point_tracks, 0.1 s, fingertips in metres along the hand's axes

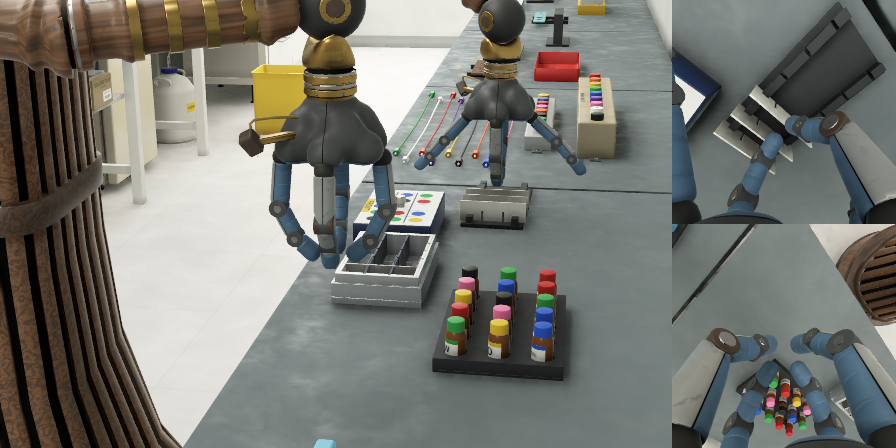R -3 27 1315, 2 95 31, 14 -31 94, 29, tips 0 -24 179, 24 0 179, 0 24 178, -24 0 178. L 296 -90 2046, 2 95 31, 23 -30 92, 11, tips 0 15 179, 144 0 159, 0 -15 179, -146 0 157. Camera 625, -2 -95 -31
0: (330.6, 146.4, 1.278)
1: (329.6, 252.6, 1.292)
2: (335.6, 238.9, 1.338)
3 thumb: (0.000, -0.024, 0.179)
4 index: (0.024, 0.000, 0.179)
5 middle: (0.000, 0.024, 0.178)
6 ring: (-0.024, 0.000, 0.178)
10: (498.7, 109.4, 2.009)
11: (498.0, 171.7, 2.060)
12: (496.4, 176.2, 2.032)
13 thumb: (0.000, 0.015, 0.179)
14 index: (0.144, 0.000, 0.159)
15 middle: (0.000, -0.015, 0.179)
16 ring: (-0.146, 0.000, 0.157)

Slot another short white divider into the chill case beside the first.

0: (330.4, 146.2, 1.278)
1: (329.4, 252.5, 1.292)
2: (335.4, 238.8, 1.338)
5 middle: (0.000, 0.024, 0.179)
6 ring: (-0.024, 0.000, 0.179)
10: (498.6, 111.5, 2.010)
11: (497.9, 173.7, 2.061)
12: (496.2, 178.2, 2.032)
13 thumb: (0.000, 0.015, 0.178)
14 index: (0.146, 0.000, 0.158)
15 middle: (0.000, -0.016, 0.179)
